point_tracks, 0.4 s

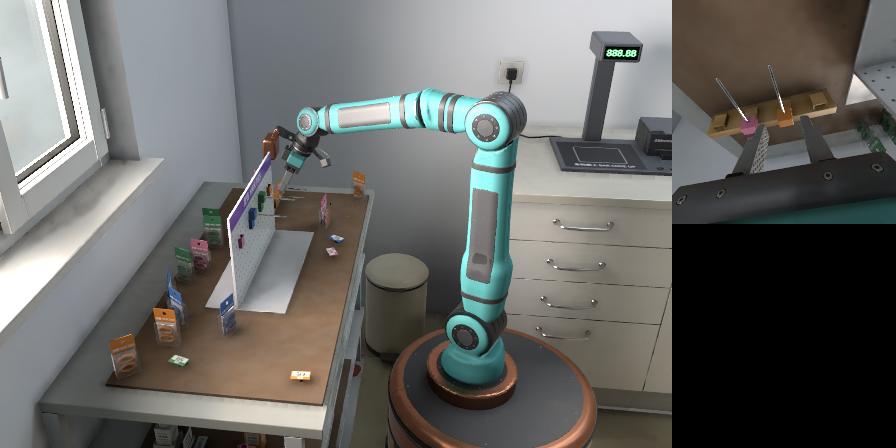R -156 -122 1998, -43 76 48, -14 47 -87, 42. Camera 1768, -1 -88 -48
0: (299.5, 150.2, 1.940)
1: (285.5, 178.4, 2.025)
2: (281.3, 186.9, 1.971)

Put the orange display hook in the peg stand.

0: (296.7, 155.5, 1.947)
1: (282.7, 183.1, 2.032)
2: (278.4, 191.8, 1.978)
